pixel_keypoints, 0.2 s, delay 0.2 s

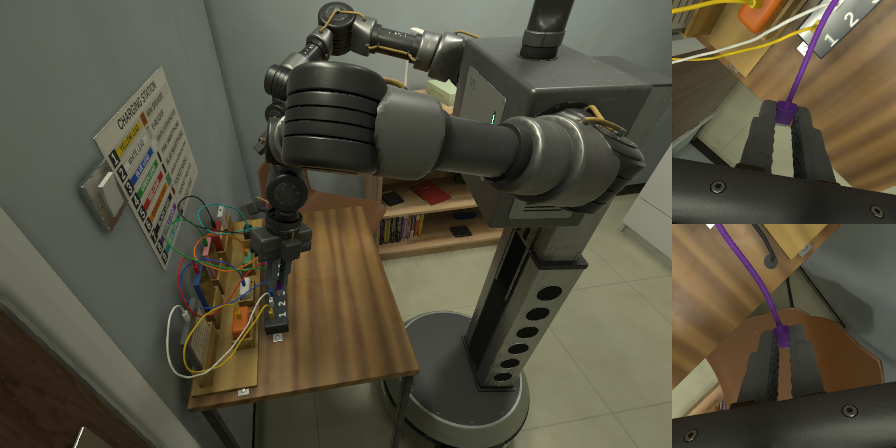R -186 -158 1049, -22 66 72, -92 -38 8, 11. L -119 116 695, -16 88 45, 78 -17 60, 15. Base. Camera 728, -4 -77 -63

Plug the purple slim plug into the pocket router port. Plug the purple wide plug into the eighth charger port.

R431354490420409465415404469 L431471468415536477408541483 B500500500
